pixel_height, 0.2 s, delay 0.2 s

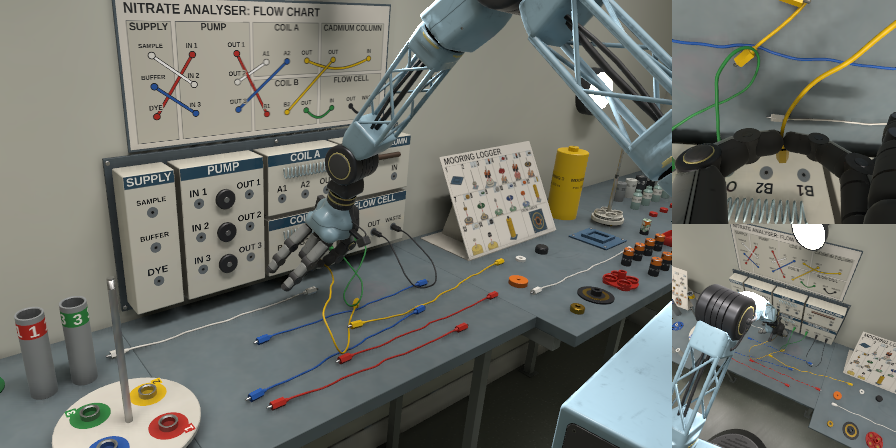R -13 550 1138, -20 95 24, -77 0 -64, 0, tips 0 -13 158, 30 119 162, 0 9 160, -30 117 163. Base. Camera 652, 1 37 93, 100 -3 0

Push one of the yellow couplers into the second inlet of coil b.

R319260092501500501501t500502499i500502499m500495497r500500500 B500500500
